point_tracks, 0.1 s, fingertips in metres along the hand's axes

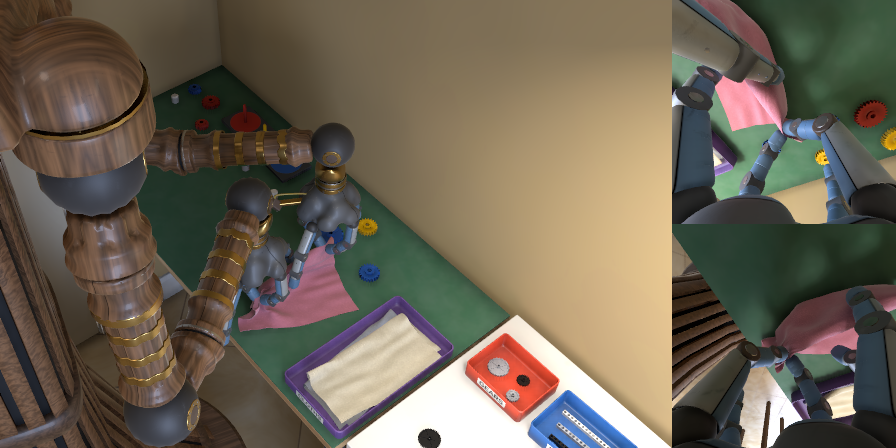R -155 143 1792, -2 65 76, 86 40 -32, 1, tips 0 -6 175, 116 0 177, 2 15 174, -115 0 177. L -20 47 1875, -5 68 73, -83 -43 34, 0, tips 0 11 175, 115 0 177, -1 -8 174, -115 0 177. Base. Camera 2297, 3 -66 -75
0: (253.4, 257.5, 1.701)
1: (252.2, 293.1, 1.796)
2: (260.9, 297.5, 1.789)
3 thumb: (0.000, -0.006, 0.175)
4 index: (0.116, 0.000, 0.177)
5 middle: (0.002, 0.015, 0.174)
6 ring: (-0.115, 0.000, 0.177)
10: (327.9, 205.2, 1.787)
11: (321.3, 243.4, 1.878)
12: (329.3, 247.7, 1.872)
13 thumb: (0.000, 0.011, 0.175)
14 index: (0.115, 0.000, 0.177)
15 middle: (-0.001, -0.008, 0.174)
16 ring: (-0.115, 0.000, 0.177)
base: (0.000, 0.000, 0.000)

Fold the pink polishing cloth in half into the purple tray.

0: (256.9, 262.6, 1.702)
1: (256.1, 297.9, 1.796)
2: (264.6, 302.0, 1.790)
3 thumb: (0.000, -0.001, 0.172)
5 middle: (0.000, 0.007, 0.170)
10: (329.7, 209.7, 1.790)
11: (323.3, 247.6, 1.881)
12: (331.5, 251.8, 1.874)
13 thumb: (0.000, 0.006, 0.172)
15 middle: (0.000, -0.001, 0.169)
